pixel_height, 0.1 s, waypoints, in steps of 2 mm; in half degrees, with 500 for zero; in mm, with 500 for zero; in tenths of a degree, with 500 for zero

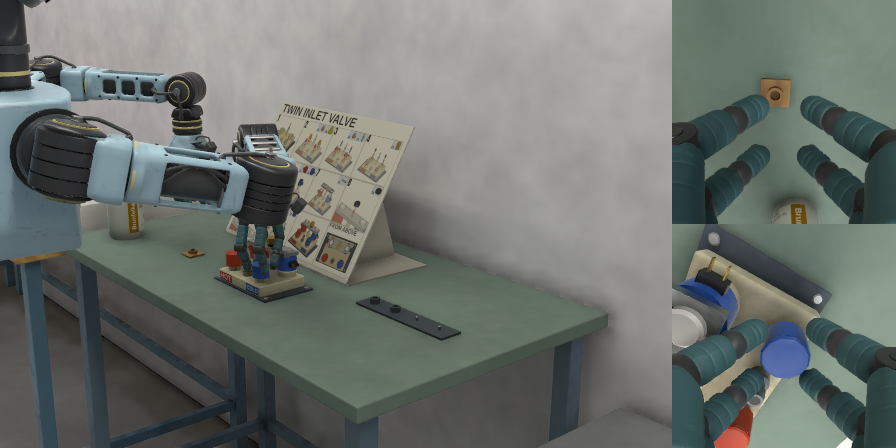R -141 517 1602, 0 100 0, -37 -1 -93, 22, tips 19 -17 131, 19 21 132, -19 18 131, -19 -22 132. L -300 451 1825, 0 100 0, -76 0 -66, 18, tips 18 17 131, 19 -17 131, -19 -17 131, -19 17 131. Base. Camera 1354, 0 27 96, 100 1 0

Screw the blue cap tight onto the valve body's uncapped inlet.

R260256423500498499499t500499500i500497499m500500500r500504499 L190197452500500500501t500500500i500500500m500499500r500501500 B500500500
